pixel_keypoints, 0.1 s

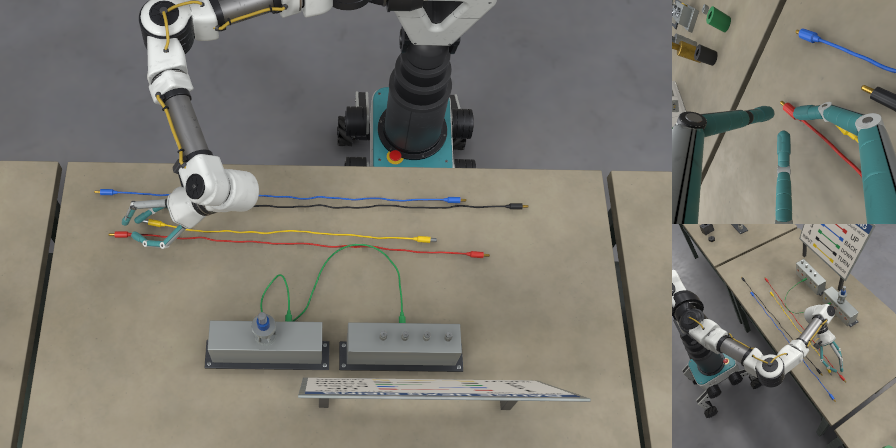R -422 3 1815, -78 23 58, 62 37 69, 24, tips 0 -19 199, 16 9 199, -16 9 200. Base. Camera 1703, 2 -43 -90

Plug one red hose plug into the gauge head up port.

R335485508288499507306511509t500500500i500500500m500500500 B500500500
